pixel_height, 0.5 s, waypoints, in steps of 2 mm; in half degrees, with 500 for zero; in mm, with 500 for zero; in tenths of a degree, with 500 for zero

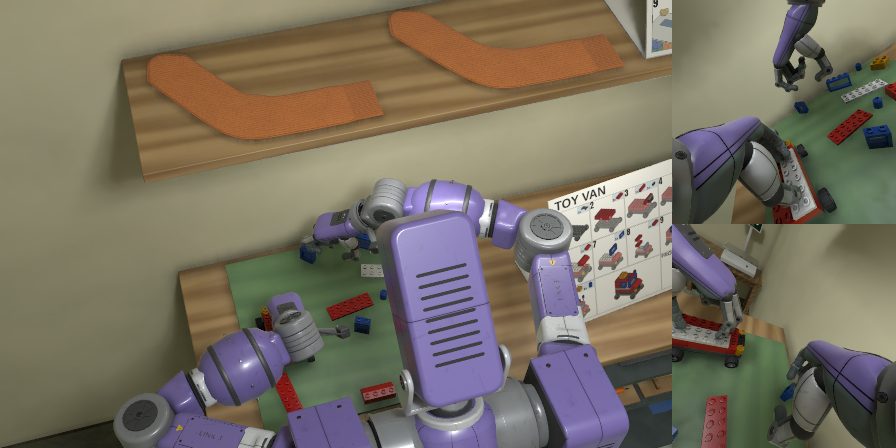R -6 1468 996, 0 100 0, -97 0 24, 25, tips 17 19 107, 17 75 107, 6 43 74, -10 40 66. L -83 1492 840, -3 100 8, 29 8 -95, 44, tips 17 -18 125, 24 -75 126, 6 -79 128, -10 -40 66. Base. Camera 2361, 0 81 59, 100 0 0

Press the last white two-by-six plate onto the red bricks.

R331255446500500500501t500500500i500500500m500500499r500500499 L292325441500500500497t498501500i500498500m500506497r500500500
